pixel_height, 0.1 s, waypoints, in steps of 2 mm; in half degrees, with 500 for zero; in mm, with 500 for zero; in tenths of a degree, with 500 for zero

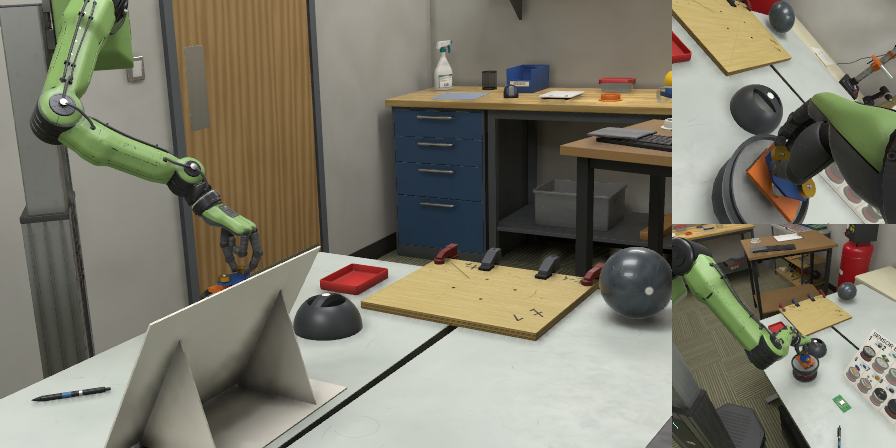R -229 562 1829, 2 100 -9, 95 -4 -31, 18, tips 16 29 124, 24 61 125, 6 62 124, -10 42 56. Base. Camera 1446, -1 25 97, 100 5 0

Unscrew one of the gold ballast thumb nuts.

R241266442490474499485t499511497i499496499m500497499r500500500 B500500500
